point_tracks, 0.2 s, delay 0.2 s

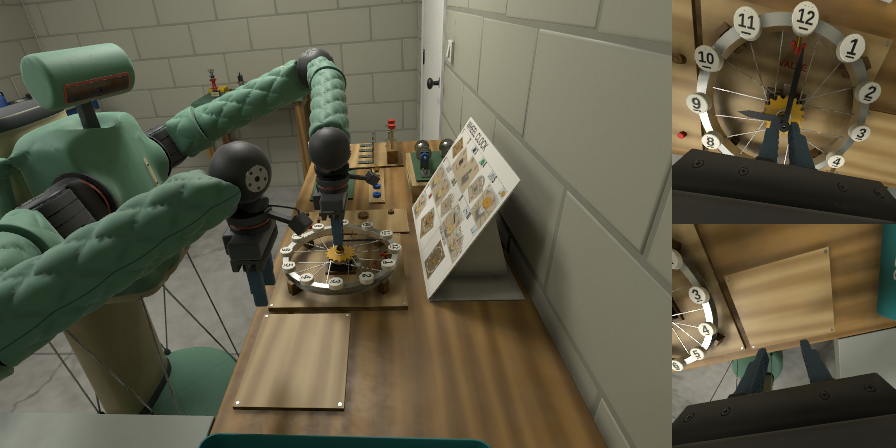R -119 108 691, 8 87 48, -8 49 -87, 45. L 6 30 934, 9 87 48, -11 49 -87, 14. Base. Camera 559, -8 -87 -48
0: (250.8, 225.1, 0.633)
1: (268.1, 275.8, 0.719)
2: (259.1, 300.0, 0.662)
10: (332.7, 187.8, 0.876)
11: (336.7, 240.2, 0.919)
12: (338.2, 232.5, 0.948)
base: (0.000, 0.000, 0.000)

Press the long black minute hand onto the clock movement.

0: (250.8, 224.9, 0.633)
1: (268.1, 275.6, 0.719)
2: (259.1, 299.9, 0.663)
10: (333.2, 191.4, 0.881)
11: (337.4, 241.8, 0.929)
12: (338.3, 237.1, 0.947)
